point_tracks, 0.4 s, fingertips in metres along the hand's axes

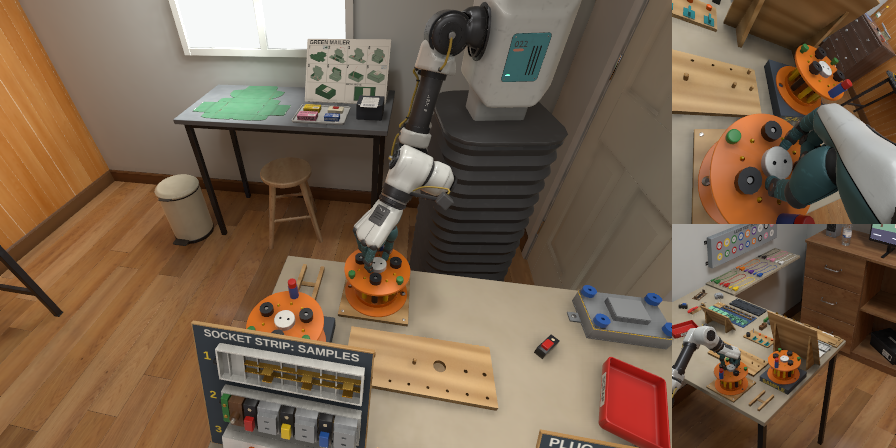R 93 85 772, 4 76 65, -72 47 -51, 21, tips 15 22 124, 15 71 125, 6 45 63, -10 43 56, -22 42 51. Base. Camera 685, -4 -76 -65
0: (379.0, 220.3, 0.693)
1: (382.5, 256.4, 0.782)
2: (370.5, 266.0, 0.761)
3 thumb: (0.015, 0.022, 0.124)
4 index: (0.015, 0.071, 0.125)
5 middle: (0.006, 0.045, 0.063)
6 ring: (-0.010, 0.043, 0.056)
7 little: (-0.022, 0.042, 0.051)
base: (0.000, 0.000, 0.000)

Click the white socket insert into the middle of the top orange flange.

0: (379.0, 222.1, 0.697)
1: (380.4, 259.6, 0.781)
2: (372.8, 265.6, 0.768)
3 thumb: (0.017, 0.035, 0.122)
4 index: (0.017, 0.058, 0.123)
7 little: (-0.021, 0.042, 0.051)
